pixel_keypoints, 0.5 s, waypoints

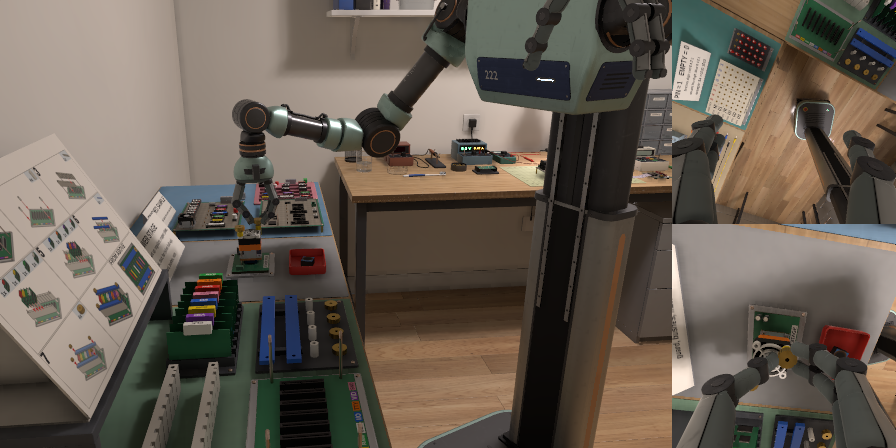R -186 -16 1294, 1 95 32, 96 -10 27, 12, tips 0 -14 145, 12 15 146, -12 16 146. L 271 -178 600, 1 94 33, -48 -29 83, 126, tips 0 75 145, 12 -74 147, -12 -74 147. Base. Camera 526, 0 -94 -33

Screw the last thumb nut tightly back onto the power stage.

R417415502416489506425490498t500510496i500493498m500493497 L765106501695251500810259501 B500500500
